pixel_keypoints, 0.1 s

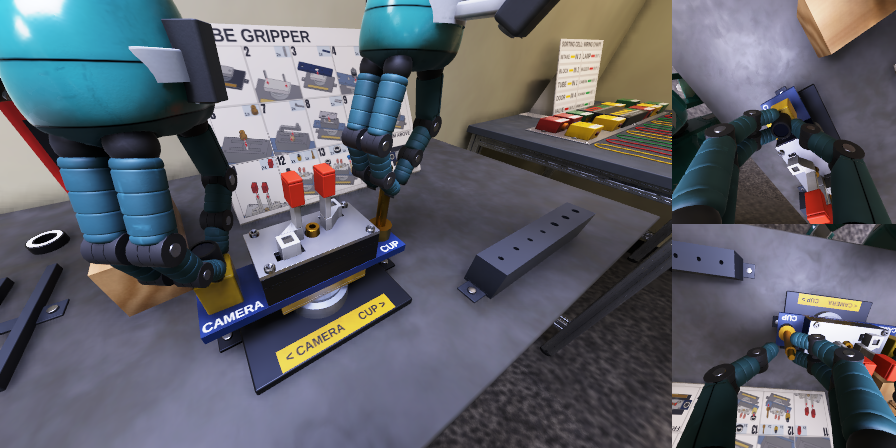R 57 -51 228, 0 82 57, -76 36 -53, 13, tips 0 -15 145, 12 15 146, -12 15 147. L -99 21 174, 0 83 56, 6 -55 83, 10, tips 0 14 145, 12 -13 145, -12 -13 145. Base. Head 0 38. Camera 237, 0 -79 -61

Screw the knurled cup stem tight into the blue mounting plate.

R571182507554415515550430498t500500501i500500500m500499500 L291252505377528480363554528t500475487i500524487m500521490 B500500500 E500500
